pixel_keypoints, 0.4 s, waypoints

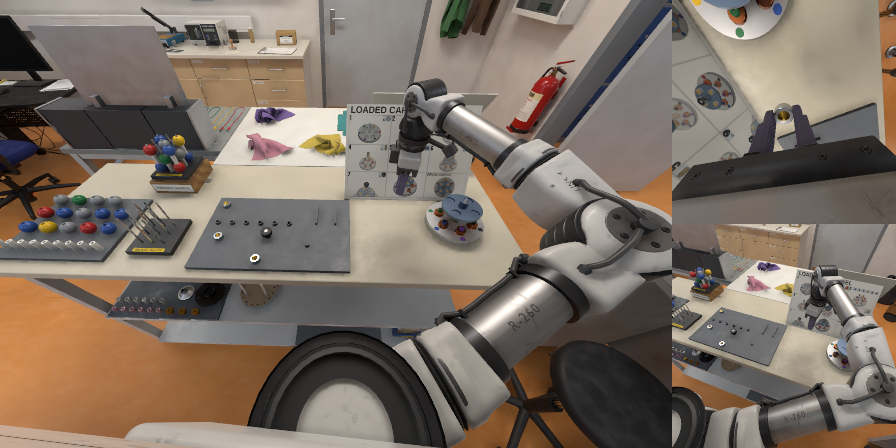R 178 -105 620, 0 66 75, -23 73 -64, 25. Base. Camera 544, 0 -66 -75

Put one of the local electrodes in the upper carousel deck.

R645381433622441431623448456 B500500500
